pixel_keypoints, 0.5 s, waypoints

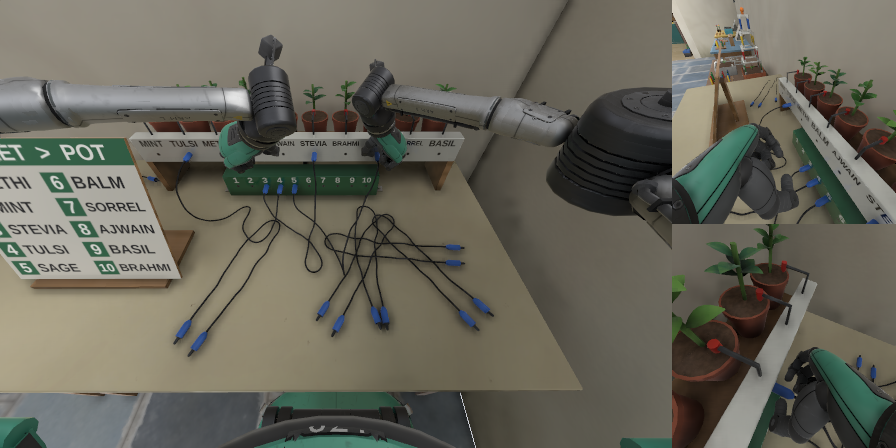R 109 -173 619, -29 29 91, 95 17 25, 15, tips 17 26 106, 17 68 108, 7 44 71, -10 40 63, -21 39 57. L -165 -148 493, 9 9 99, 100 2 -9, 14, tips 17 -26 106, 17 -68 108, 7 -44 74, -10 -40 66, -21 -39 60. Base. Head 0 43. Camera 492, 0 -64 -77

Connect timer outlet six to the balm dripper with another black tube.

R601227108541309161559323185t500500500i500500500m500500503r500500503l500500502 L410349514453396493443394505t500500500i500500500m500500500r500500500l500500500 B500500500
